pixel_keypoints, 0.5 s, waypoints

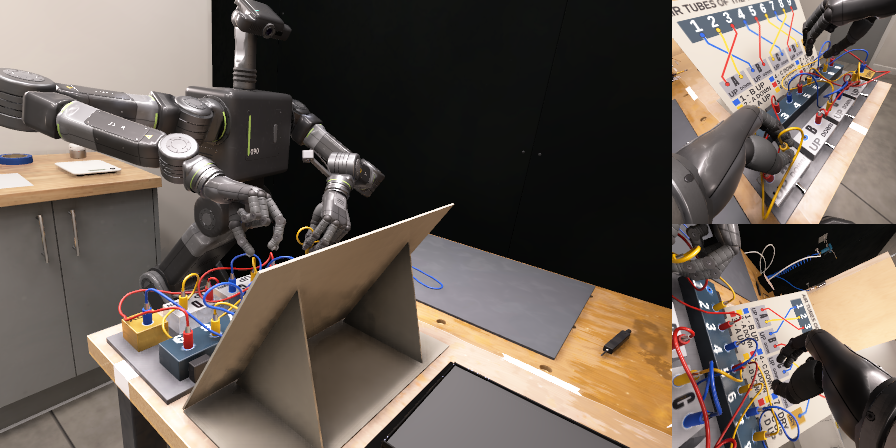R -132 38 713, 27 95 -18, 96 -29 -7, 27, tips 15 26 124, 24 68 125, 6 68 126, -10 40 66, -21 39 60. L -61 48 922, -54 84 10, -33 -32 89, 4, tips 16 -36 124, 23 -52 125, 6 -59 125, -10 -43 56, -22 -42 51. Base. Camera 1292, 8 -95 -32

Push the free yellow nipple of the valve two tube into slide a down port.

R409436500411537500438524500t500500500i501500500m500500500r500500500l500500500 L495463500470531497473535503t500492498i499503499m500505498r500501499l500500500 B500500500
